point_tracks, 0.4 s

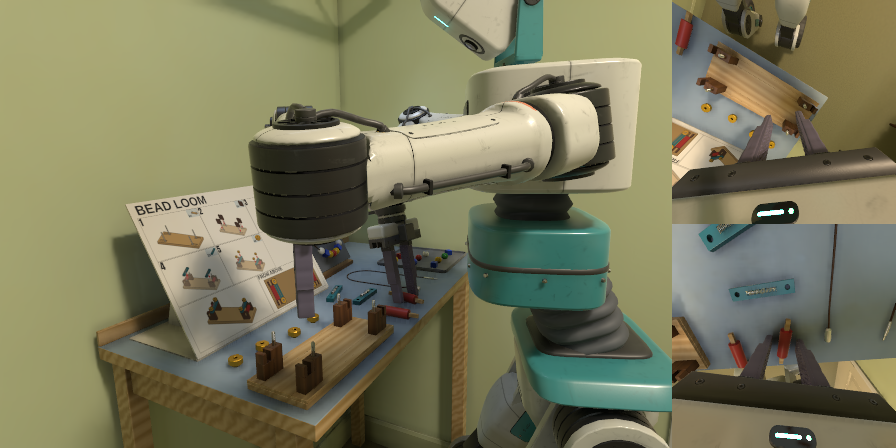R 157 159 983, 18 98 3, 72 -15 68, 43. L -47 119 661, 3 98 19, 13 18 -98, 43. Base. Camera 358, -4 -98 -18
0: (395.2, 241.1, 0.980)
1: (395.8, 297.0, 0.962)
2: (412.8, 289.7, 1.005)
10: (299.9, 224.1, 0.639)
11: (305.1, 309.4, 0.630)
12: (302.7, 294.5, 0.692)
base: (0.000, 0.000, 0.000)

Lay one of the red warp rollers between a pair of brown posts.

0: (395.2, 241.0, 0.980)
1: (401.8, 294.4, 0.976)
2: (407.2, 292.0, 0.990)
10: (299.8, 224.2, 0.639)
11: (305.0, 309.5, 0.630)
12: (302.6, 294.5, 0.692)
